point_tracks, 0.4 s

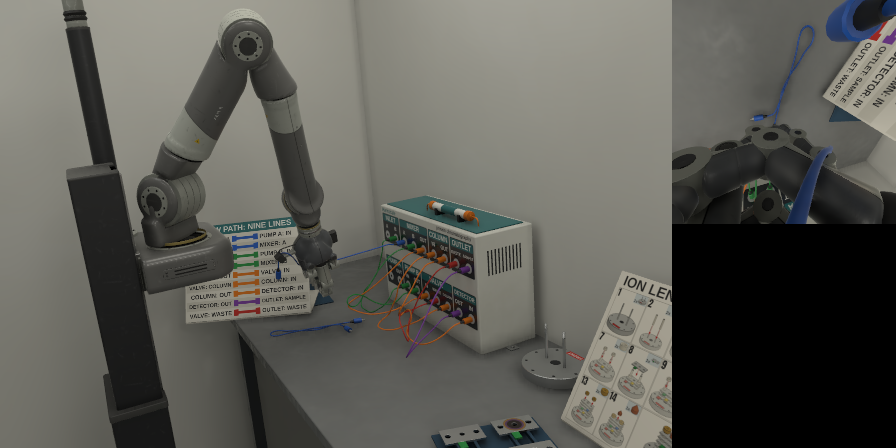R -37 162 1631, 15 82 56, -40 -46 79, 0, tips 0 -13 172, 30 -48 55, 0 0 182, -30 -50 54. Base. Camera 689, -11 -96 -25
0: (312.9, 248.2, 1.564)
1: (322.2, 286.6, 1.623)
2: (319.3, 282.5, 1.639)
3: (0.000, -0.013, 0.172)
4: (0.030, -0.048, 0.055)
5: (0.000, 0.000, 0.182)
6: (-0.030, -0.050, 0.054)
base: (0.000, 0.000, 0.000)

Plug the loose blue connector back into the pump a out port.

0: (314.1, 257.6, 1.549)
1: (319.9, 290.6, 1.627)
2: (316.4, 285.6, 1.640)
3: (0.000, 0.005, 0.166)
4: (0.030, -0.005, 0.026)
5: (0.000, 0.009, 0.022)
6: (-0.030, -0.012, 0.025)
